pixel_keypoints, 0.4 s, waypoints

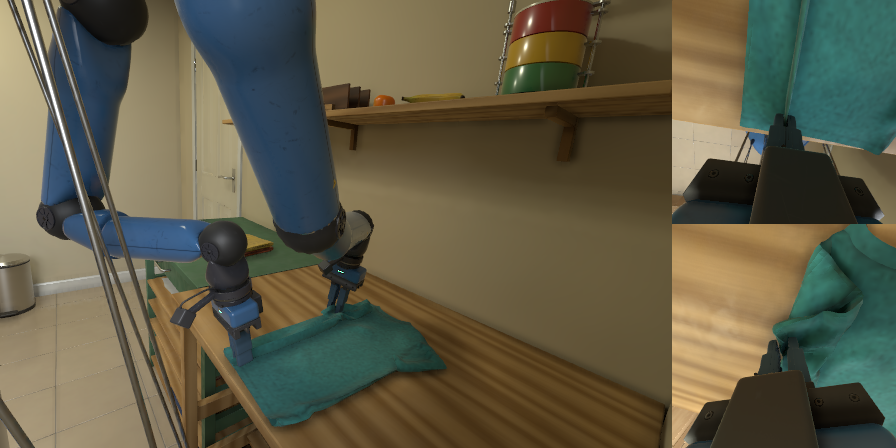R -1 212 808, -23 93 28, 85 33 -40, 14. L -173 243 580, 5 95 31, 66 21 -73, 4. Base. Camera 397, 8 -98 -21

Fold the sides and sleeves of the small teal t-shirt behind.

R510559500490614504507627496 L397610500410700496403688503 B500500500
